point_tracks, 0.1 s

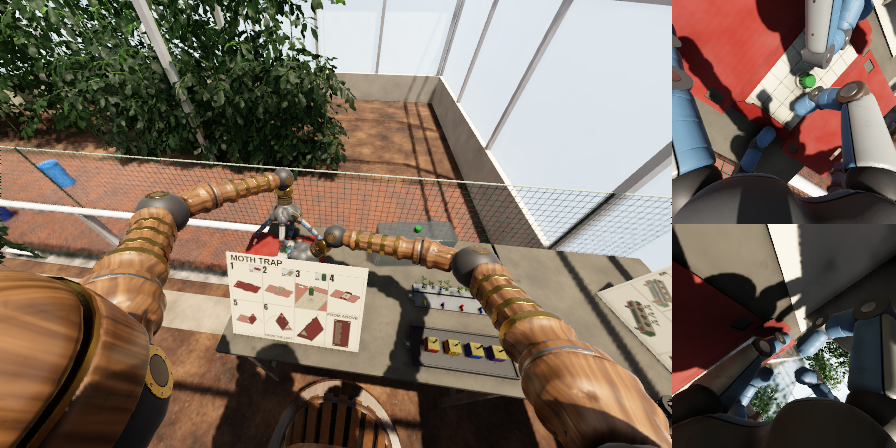R -207 199 883, -73 56 40, -65 -40 -64, 15, tips 0 0 179, 34 0 132, 0 34 132, -34 0 132. L -214 73 1003, -3 88 46, -9 46 -88, 44, tips 0 32 163, 146 0 157, 0 -32 163, -146 0 158. Base. Camera 1631, 0 -67 -74
0: (302.9, 258.4, 0.836)
1: (285.9, 274.5, 0.895)
2: (278.8, 272.3, 0.872)
3: (0.000, 0.000, 0.179)
4: (0.034, 0.000, 0.132)
5: (0.000, 0.034, 0.132)
6: (-0.034, 0.000, 0.132)
10: (285.3, 215.2, 0.947)
11: (285.2, 243.2, 0.974)
12: (289.2, 235.7, 1.031)
13: (0.000, 0.032, 0.163)
14: (0.146, 0.000, 0.157)
15: (0.000, -0.032, 0.163)
16: (-0.146, 0.000, 0.158)
base: (0.000, 0.000, 0.000)

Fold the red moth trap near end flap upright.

0: (303.2, 259.6, 0.842)
1: (286.4, 275.5, 0.901)
2: (279.2, 273.2, 0.878)
3: (0.000, -0.001, 0.179)
6: (-0.034, 0.000, 0.133)
10: (285.4, 216.1, 0.950)
11: (284.8, 244.9, 0.971)
12: (289.4, 236.2, 1.038)
13: (0.000, 0.031, 0.163)
15: (0.000, -0.043, 0.170)
16: (-0.146, 0.000, 0.157)
